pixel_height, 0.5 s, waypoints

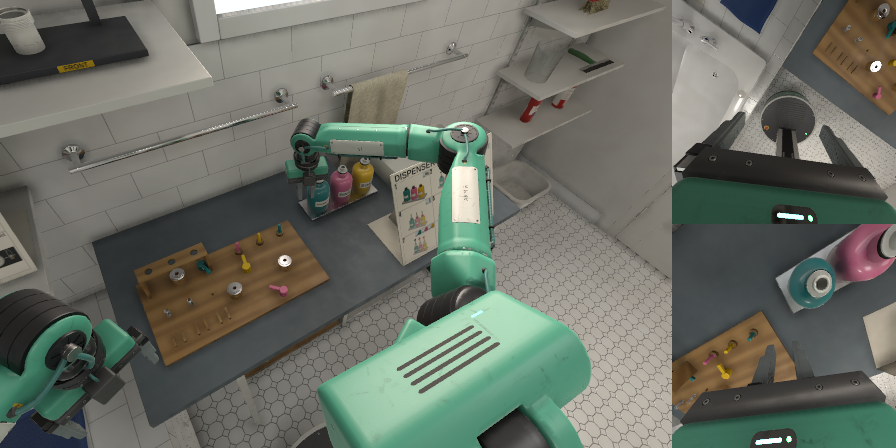R -24 793 749, 0 100 0, 97 0 26, 25. L -270 586 145, 0 100 0, 54 0 84, 110. Base. Camera 957, 6 78 63, 100 -8 0

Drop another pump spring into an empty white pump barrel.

R250234139499482500500 L115390371 B500500500
